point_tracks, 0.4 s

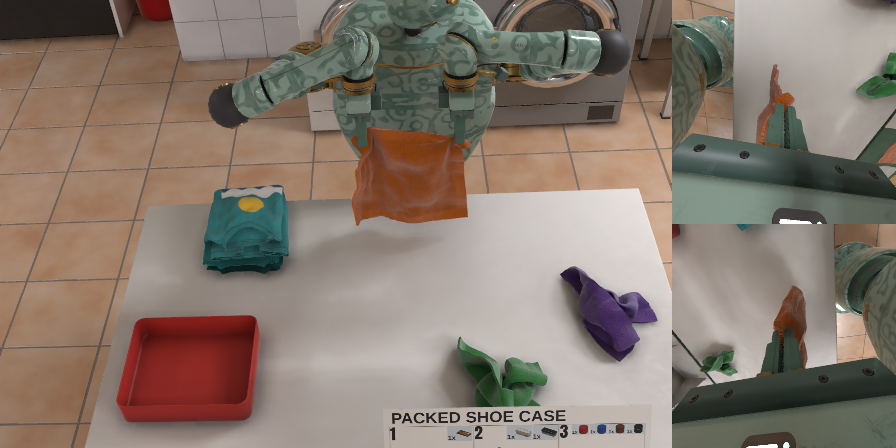R 56 -179 1834, 8 80 60, 5 -60 80, 3. L 260 -185 1818, 7 79 61, -5 61 -79, 4. Base. Camera 1455, -8 -71 -71
0: (357.7, 88.0, 1.762)
1: (361.1, 141.3, 1.825)
2: (361.3, 135.7, 1.843)
10: (459.6, 84.4, 1.745)
11: (459.0, 138.1, 1.809)
12: (458.2, 132.2, 1.827)
base: (0.000, 0.000, 0.000)

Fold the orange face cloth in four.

0: (357.5, 88.0, 1.762)
1: (360.9, 141.0, 1.826)
2: (361.2, 136.0, 1.842)
10: (459.5, 84.5, 1.745)
11: (458.8, 137.7, 1.810)
12: (458.2, 132.7, 1.826)
